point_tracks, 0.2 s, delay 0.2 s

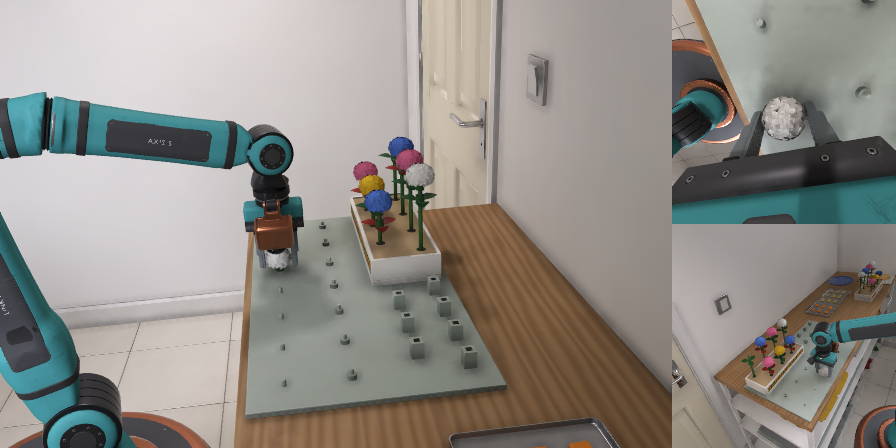R -113 70 1301, 6 92 39, 99 -9 6, 52. Camera 595, -7 -92 -39
0: (271.6, 201.6, 1.255)
1: (259.3, 260.1, 1.299)
2: (295.9, 256.5, 1.304)

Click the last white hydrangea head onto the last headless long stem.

0: (272.1, 191.8, 1.249)
1: (260.8, 250.8, 1.293)
2: (295.4, 247.4, 1.298)
